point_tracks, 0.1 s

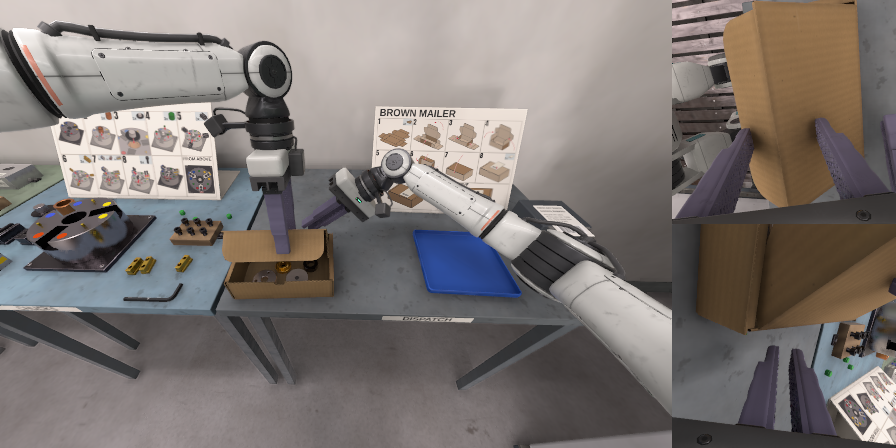R -69 3 579, -78 48 41, -62 -54 -56, 12. L -95 21 430, 1 85 52, -3 -52 85, 64. Base. Head -5 43. Camera 457, 0 -73 -68
0: (345.5, 199.8, 0.530)
1: (312.6, 227.2, 0.588)
2: (304.1, 220.6, 0.570)
10: (276.5, 173.6, 0.368)
11: (288.6, 222.8, 0.466)
12: (281.5, 247.7, 0.394)
base: (0.000, 0.000, 0.000)
head: (-0.092, 0.752)

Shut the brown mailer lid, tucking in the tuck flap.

0: (332.1, 208.9, 0.530)
1: (301.3, 235.8, 0.589)
2: (292.3, 229.5, 0.572)
10: (276.6, 174.2, 0.369)
11: (288.7, 222.8, 0.468)
12: (281.7, 247.8, 0.396)
